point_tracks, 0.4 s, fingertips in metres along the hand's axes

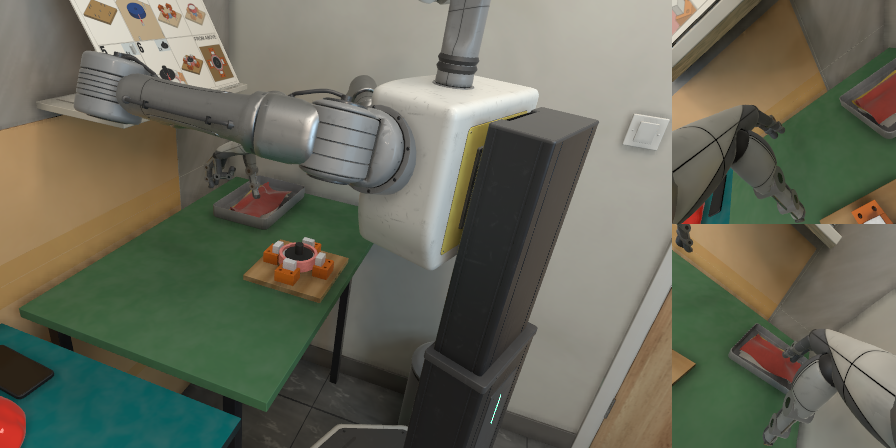R -51 -199 1405, -10 88 47, -93 -25 27, 104, tips 9 -10 133, 26 111 135, 7 113 135, -11 43 71. L -246 -91 1155, -10 88 47, 93 24 -27, 104, tips 9 10 133, 25 -112 135, 7 -113 135, -11 -43 71. Base. Camera 696, 10 -88 -46
0: (321.5, 116.2, 1.349)
1: (337.4, 160.4, 1.388)
2: (299.0, 151.7, 1.421)
3 thumb: (0.009, -0.010, 0.133)
4 index: (0.026, 0.111, 0.135)
5 middle: (0.007, 0.113, 0.135)
6 ring: (-0.011, 0.043, 0.071)
10: (234.3, 138.5, 1.099)
11: (256.9, 191.6, 1.139)
12: (212.4, 180.3, 1.171)
13 thumb: (0.009, 0.010, 0.133)
14 index: (0.025, -0.112, 0.135)
15 middle: (0.007, -0.113, 0.135)
16 ring: (-0.011, -0.043, 0.071)
base: (0.000, 0.000, 0.000)

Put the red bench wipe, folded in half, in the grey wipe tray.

0: (321.9, 115.9, 1.346)
1: (338.0, 160.2, 1.385)
2: (299.4, 151.7, 1.418)
3 thumb: (0.008, -0.010, 0.133)
4 index: (0.026, 0.113, 0.135)
5 middle: (0.007, 0.113, 0.136)
10: (233.9, 138.7, 1.096)
11: (256.6, 192.0, 1.134)
12: (212.0, 180.8, 1.167)
14 index: (0.025, -0.113, 0.135)
15 middle: (0.007, -0.112, 0.135)
